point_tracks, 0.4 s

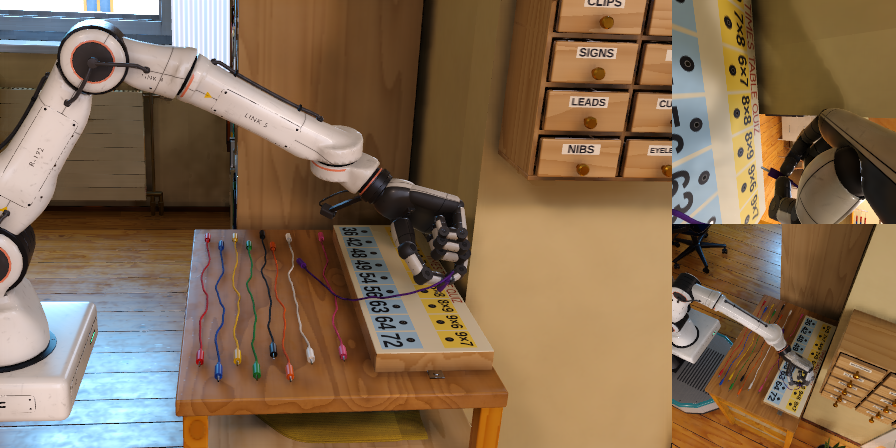R 189 102 1358, 32 89 -33, 86 -12 50, 0, tips 25 54 154, 26 79 156, 9 64 89, -14 61 80, -31 59 72. Base. Camera 1438, 5 -94 -35
0: (422.1, 220.4, 1.398)
1: (442.8, 284.7, 1.353)
2: (452.2, 282.8, 1.363)
3: (0.025, 0.054, 0.154)
4: (0.026, 0.079, 0.156)
5: (0.009, 0.064, 0.089)
6: (-0.014, 0.061, 0.080)
7: (-0.031, 0.059, 0.072)
base: (0.000, 0.000, 0.000)

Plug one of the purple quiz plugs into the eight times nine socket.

0: (423.1, 240.9, 1.417)
1: (444.9, 304.9, 1.373)
2: (454.1, 302.6, 1.383)
3: (0.028, 0.067, 0.148)
4: (0.028, 0.067, 0.150)
6: (-0.014, 0.060, 0.079)
7: (-0.031, 0.060, 0.073)
